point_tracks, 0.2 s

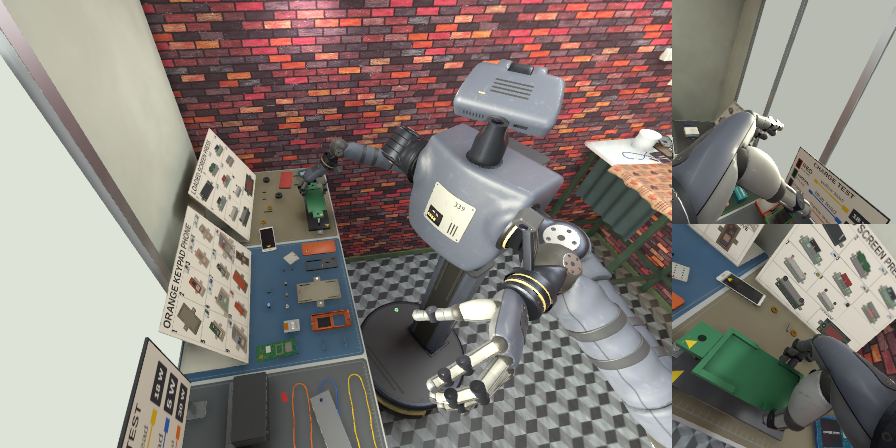R -93 -130 1326, -2 69 72, -99 11 -13, 68, tips 14 4 124, 23 87 125, 6 87 125, -10 43 56, -22 42 51. L 118 155 402, -93 31 22, 7 -43 90, 96, tips 15 12 123, 21 -106 124, 4 -106 125, -13 -107 122, -28 -104 102. Base. Camera 1805, 1 -69 -72
0: (311.9, 168.5, 1.239)
1: (323.3, 190.8, 1.332)
2: (302.3, 192.8, 1.320)
3: (0.014, 0.004, 0.124)
4: (0.023, 0.087, 0.125)
5: (0.006, 0.087, 0.125)
6: (-0.010, 0.043, 0.056)
7: (-0.022, 0.042, 0.051)
10: (528.2, 323.1, 0.376)
11: (420.1, 314.1, 0.454)
12: (438.3, 386.4, 0.350)
13: (0.015, 0.012, 0.123)
14: (0.021, -0.106, 0.124)
15: (0.004, -0.106, 0.125)
16: (-0.013, -0.107, 0.122)
17: (-0.028, -0.104, 0.102)
base: (0.000, 0.000, 0.000)

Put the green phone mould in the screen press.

0: (312.7, 170.0, 1.247)
1: (322.6, 192.2, 1.338)
2: (305.2, 194.1, 1.329)
3: (0.016, 0.035, 0.122)
4: (0.022, 0.073, 0.125)
5: (0.006, 0.074, 0.123)
6: (-0.011, 0.042, 0.056)
7: (-0.021, 0.041, 0.052)
10: (527.9, 323.1, 0.376)
11: (419.9, 314.2, 0.454)
12: (438.0, 386.4, 0.350)
